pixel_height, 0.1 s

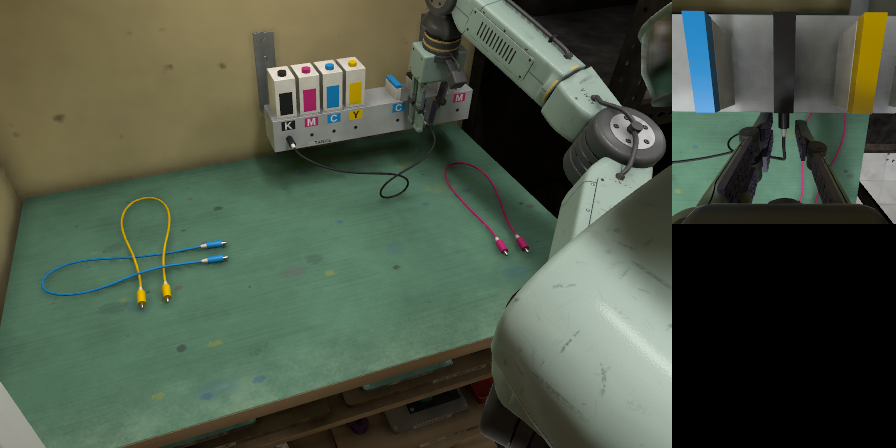R 173 489 922, -5 99 14, 94 0 33, 26. Base. Camera 628, 0 63 77, 100 0 0

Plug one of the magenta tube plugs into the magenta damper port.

R425115142
